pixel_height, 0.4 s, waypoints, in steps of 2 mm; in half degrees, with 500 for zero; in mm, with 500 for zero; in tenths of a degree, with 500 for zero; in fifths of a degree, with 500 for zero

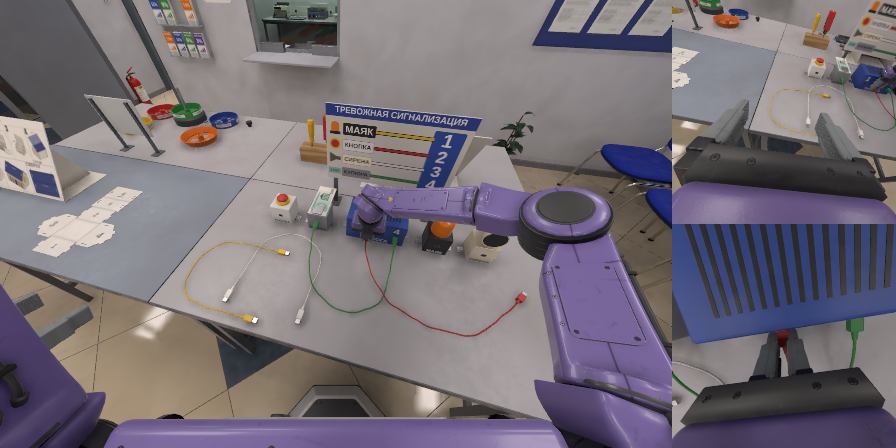R 103 587 460, 6 97 23, 97 0 -24, 15. L -471 377 140, 18 42 89, 98 1 -20, 94. Base. Head 0 49. Camera 1458, 0 75 66, 100 0 0

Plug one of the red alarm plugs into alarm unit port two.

R367232435501500500485 L054308540500500500500 B500500500 E500500
